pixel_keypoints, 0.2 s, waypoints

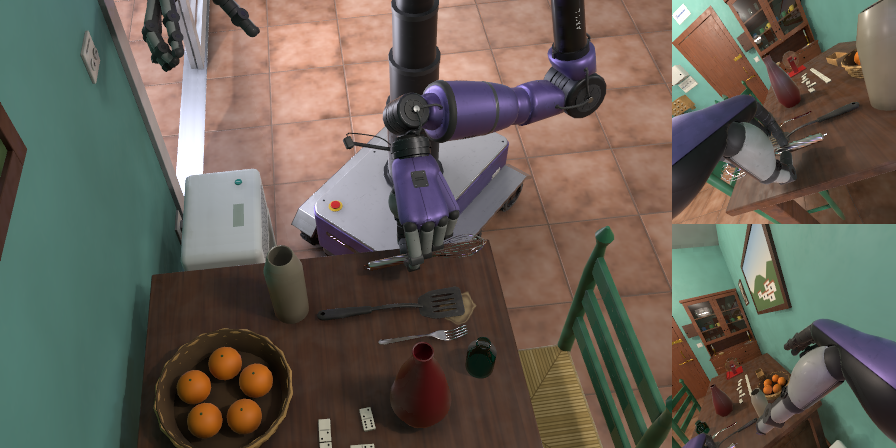R -258 -390 1566, 52 85 -6, -70 39 -60, 168, tips 26 -19 216, 37 182 218, 7 183 219, -22 184 213, -49 181 180. L 169 85 1713, 2 83 56, -21 -54 81, 2, tips 29 -61 195, 33 -99 198, 11 -79 110, -18 -75 98, -39 -73 89. Camera 1460, -7 -61 -79

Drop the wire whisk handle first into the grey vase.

R348154500411208500341239500t500500500 L562460474568529468568534470t503479491i503522488m500501500r500500500l501500500
